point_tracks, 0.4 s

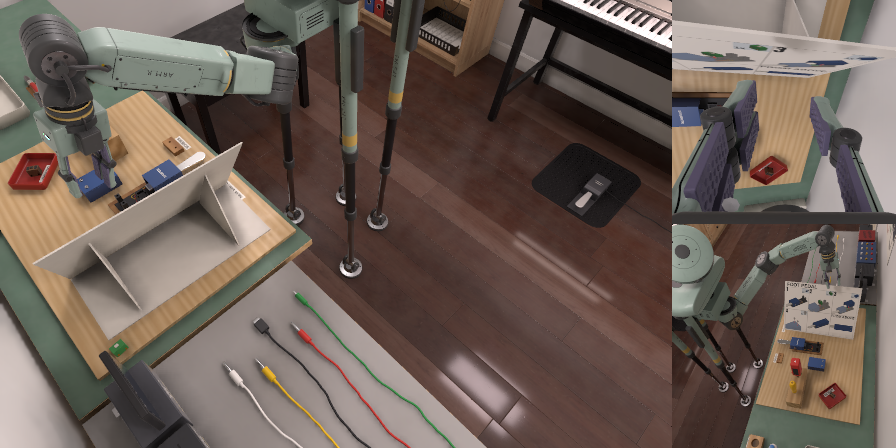R -420 -75 791, -21 62 76, -63 51 -59, 41. Base. Camera 941, -1 -57 -82
0: (73.5, 124.4, 0.700)
1: (105.0, 171.1, 0.809)
2: (71.2, 187.4, 0.773)
base: (0.000, 0.000, 0.000)

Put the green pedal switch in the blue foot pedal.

0: (73.6, 124.5, 0.700)
1: (105.2, 171.2, 0.809)
2: (71.3, 187.5, 0.773)
base: (0.002, 0.071, -0.003)
